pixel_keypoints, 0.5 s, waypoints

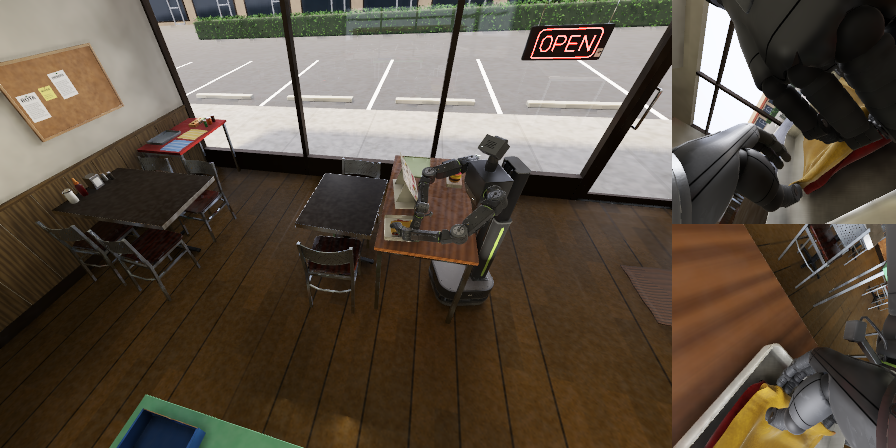R 529 48 1921, -8 35 93, -21 91 -36, 27, tips 13 20 104, 18 60 105, 3 59 106, -10 60 102, -23 62 92. L 410 44 1938, -23 40 89, 8 92 -39, 29, tips 12 -19 104, 18 -60 105, 3 -60 105, -10 -60 102, -23 -62 92. Base. Camera 1401, -6 -74 -67

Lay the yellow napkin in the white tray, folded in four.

R584473489580477493576495482t500474500i500525500m500526500r500525500l500523496 L570489448565512442560492454t500524500i500476500m500475500r500475500l500478495 B500500500
